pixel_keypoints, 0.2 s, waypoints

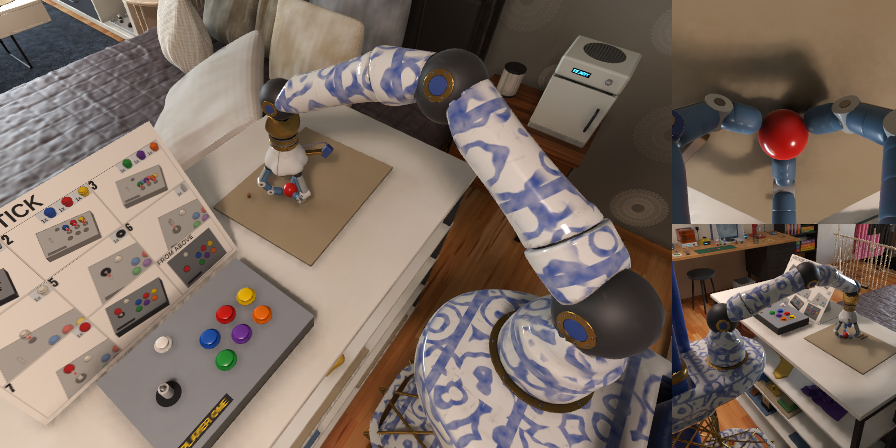R -109 -75 904, -2 62 78, -33 74 -59, 33, tips 0 -26 132, 21 12 133, -20 12 133. Base. Camera 1505, 3 -62 -79

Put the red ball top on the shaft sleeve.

R449393500457444494451459506t500507496i490495494m508495494 B500500500
